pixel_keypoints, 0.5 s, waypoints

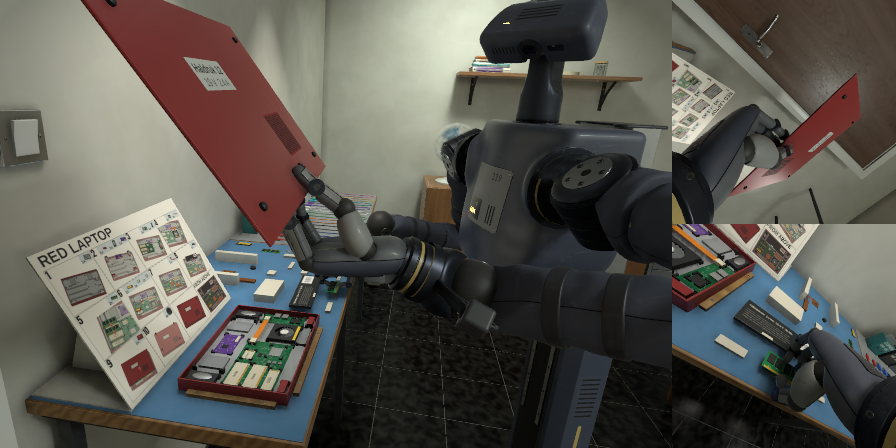R -6 176 1146, -10 95 30, -98 -14 12, 11, tips 18 28 107, 18 64 108, 6 44 65, -10 41 57, -21 40 53. L -39 -43 406, -47 -87 -17, 88 -46 -8, 0, tips 15 -41 124, 21 -53 125, 2 -50 125, -12 -48 117, -28 -53 108. Base. Camera 522, 4 -96 -29

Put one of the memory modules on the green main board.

R486539409485605412477604411t500503498i501494498m500501498r499503498l500501499 L515587499468426499451441499t504462477i498523487m503511494r501503499 B500500500
